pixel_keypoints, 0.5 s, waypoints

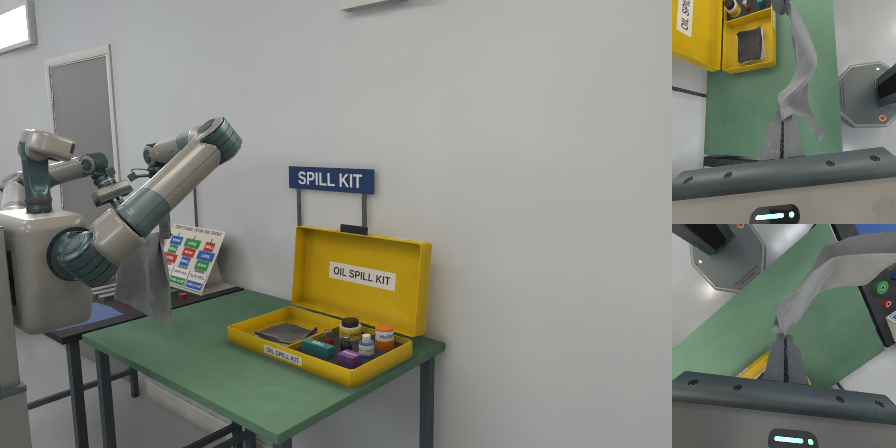R -543 33 1784, 1 95 31, -4 -31 95, 3. L -698 15 1919, 50 86 5, -56 37 -75, 2. Base. Camera 697, -1 -99 -16

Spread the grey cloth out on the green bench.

R328465501331520503332517498 L280466502296512504300509500 B500500500
